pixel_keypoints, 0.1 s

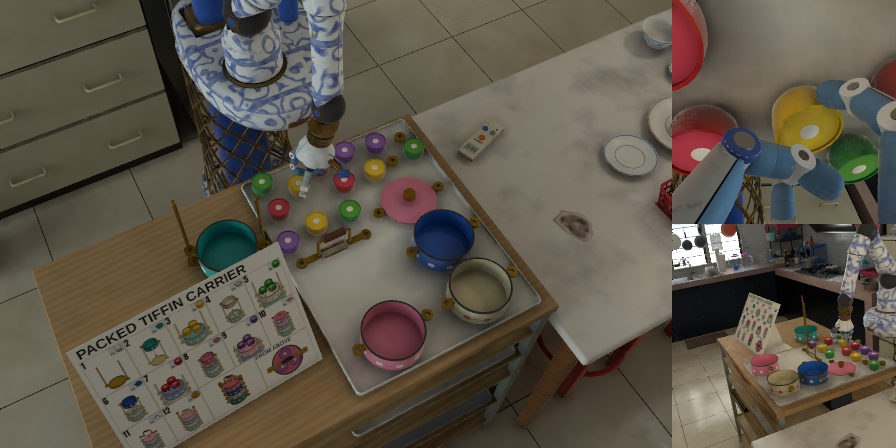R -68 -103 1721, -21 58 79, -94 10 -32, 49, tips 0 29 102, 30 16 147, -31 16 147. Base. Camera 1419, -1 -55 -84

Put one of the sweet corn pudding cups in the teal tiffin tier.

R479377488480426488459428490t500500500i482497495m518498495
